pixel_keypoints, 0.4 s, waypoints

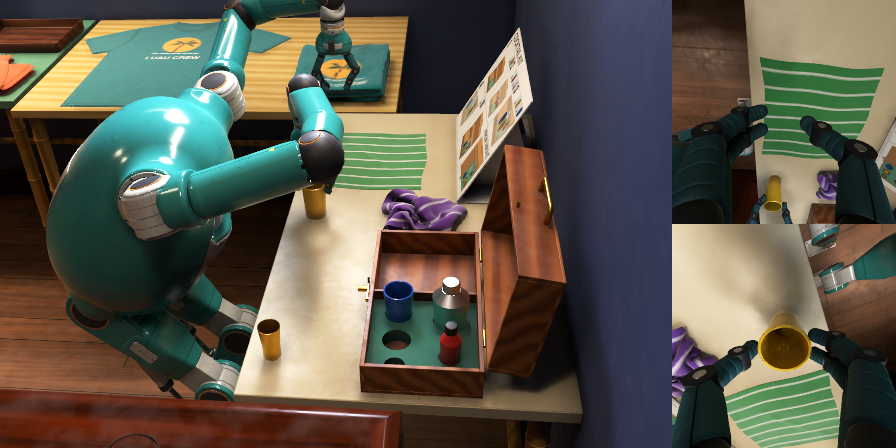R -50 -89 1779, 7 82 57, -88 -21 42, 53, tips 0 -36 145, 12 34 146, -12 34 146. L 1 -354 1995, 6 82 57, 99 2 -14, 35, tips 0 27 145, 12 -26 146, -12 -26 146. Base. Camera 1825, -6 -82 -57

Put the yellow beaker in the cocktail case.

R472369498487442501467436496t500518497i500487498m500486498 L496226500511292500487292500t500500500i500500501m500500501 B501500500
